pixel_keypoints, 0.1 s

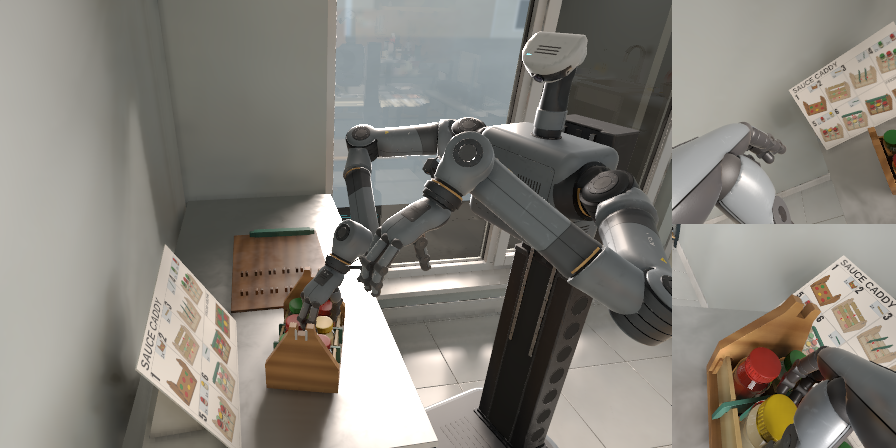R -34 240 1091, -3 89 45, -75 28 -60, 52, tips 16 9 124, 26 78 125, 6 78 125, -13 42 58. L 103 81 765, -2 89 45, 90 -17 39, 96, tips 17 13 122, 29 -106 123, 6 -107 125, -18 -107 121. Camera 811, 2 -89 -45

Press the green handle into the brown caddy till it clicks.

R486584500497636502473656498t501500500i501505500m500505500r500499506 L565474500
